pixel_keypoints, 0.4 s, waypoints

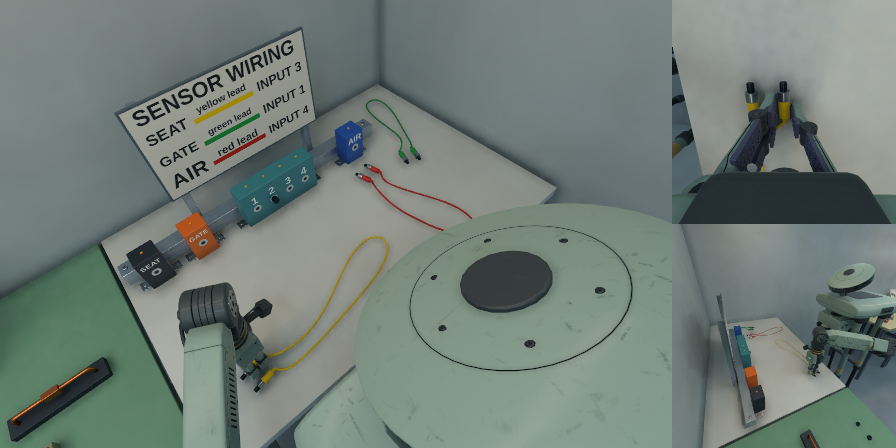R -165 274 756, 9 60 79, -77 -47 44, 18. Base. Camera 771, -9 -60 -79

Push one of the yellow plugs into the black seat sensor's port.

R399671500420709505413699495 B500500500
